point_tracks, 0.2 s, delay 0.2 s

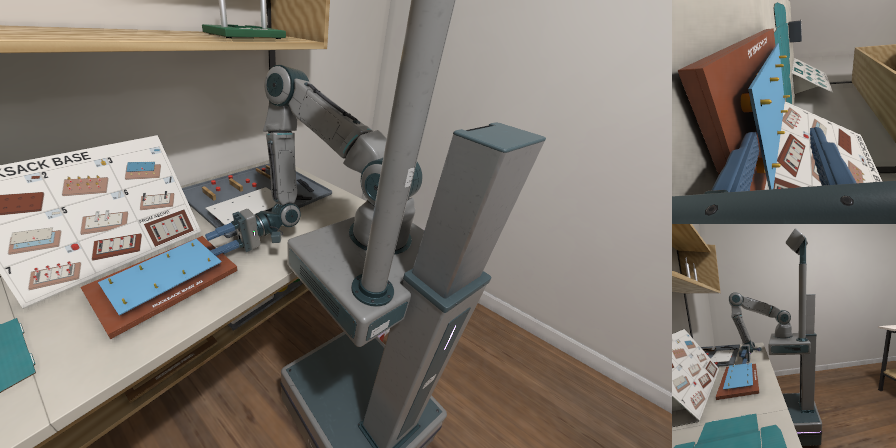R -327 54 821, -79 38 -48, 1 -78 -62, 47. Base. Camera 593, 8 -82 -56
0: (253.8, 226.1, 0.880)
1: (215.5, 252.3, 0.842)
2: (209.5, 233.7, 0.801)
base: (0.000, 0.000, 0.000)

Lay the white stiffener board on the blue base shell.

0: (257.8, 223.8, 0.885)
1: (220.0, 249.9, 0.847)
2: (214.2, 231.2, 0.805)
